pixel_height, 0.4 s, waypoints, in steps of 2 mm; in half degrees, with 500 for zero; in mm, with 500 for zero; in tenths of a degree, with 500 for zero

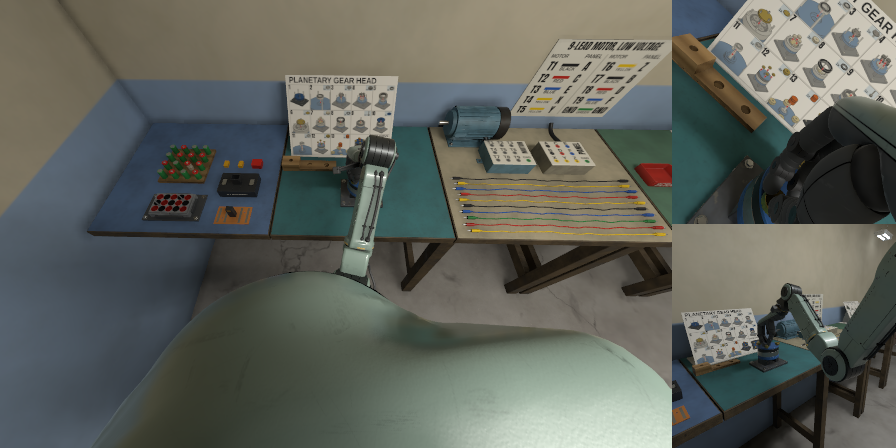R 63 640 559, 1 100 1, -13 -1 99, 0, tips 19 51 146, 32 68 150, 8 57 145, -13 49 71. Base. Camera 1652, 0 86 51, 100 0 0

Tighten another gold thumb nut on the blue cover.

R354178502499480500537t502474504i498512500m501526506r500499508 B500500500
